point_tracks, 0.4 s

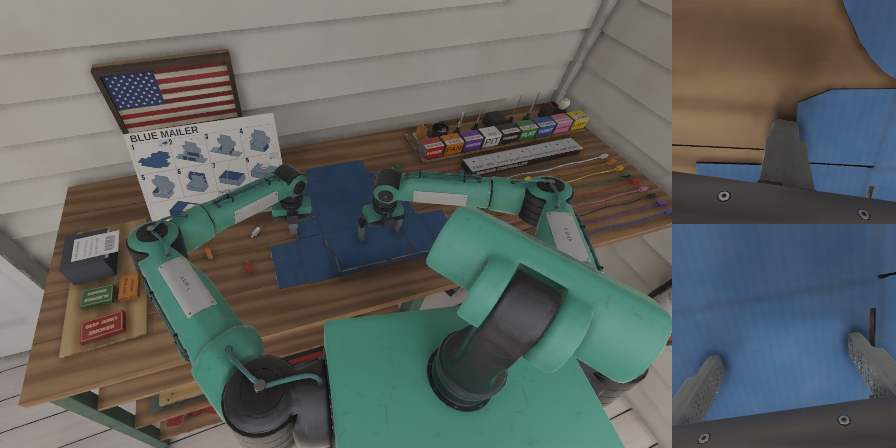R 133 27 1119, -2 62 79, 95 -22 20, 106. L -133 18 1122, -4 65 76, 99 -10 13, 0. Base. Camera 893, 2 -64 -77
0: (382.8, 206.3, 1.025)
1: (358.7, 236.2, 1.107)
2: (396.6, 227.0, 1.132)
10: (290.1, 202.1, 1.031)
11: (295.6, 228.3, 1.124)
12: (289.1, 229.0, 1.121)
base: (0.000, 0.000, 0.000)

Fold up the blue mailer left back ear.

0: (381.4, 211.1, 1.038)
1: (358.4, 240.5, 1.121)
2: (396.0, 230.5, 1.145)
10: (291.3, 206.7, 1.017)
11: (296.3, 227.5, 1.121)
12: (289.8, 228.2, 1.119)
